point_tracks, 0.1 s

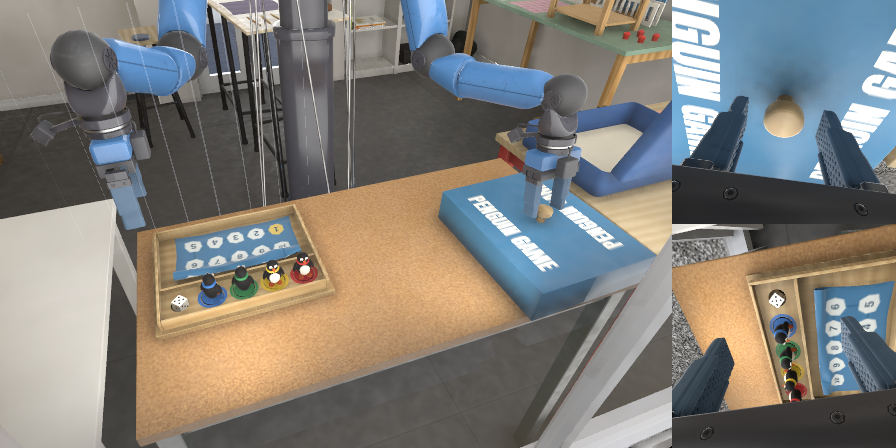R -325 -32 703, 5 84 55, -33 -50 80, 94. L 427 -37 894, 7 88 48, 92 -24 30, 60. Base. Camera 655, 0 -77 -64
0: (109.1, 132.9, 0.638)
1: (132.4, 221.0, 0.658)
2: (134.9, 188.0, 0.749)
10: (552.9, 149.2, 0.836)
11: (558.3, 200.7, 0.906)
12: (527.9, 209.7, 0.882)
base: (0.000, 0.000, 0.000)

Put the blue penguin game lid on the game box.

0: (109.1, 133.0, 0.638)
1: (132.4, 221.1, 0.658)
2: (134.9, 188.0, 0.749)
10: (551.5, 154.0, 0.841)
11: (557.1, 204.8, 0.911)
12: (526.8, 214.0, 0.887)
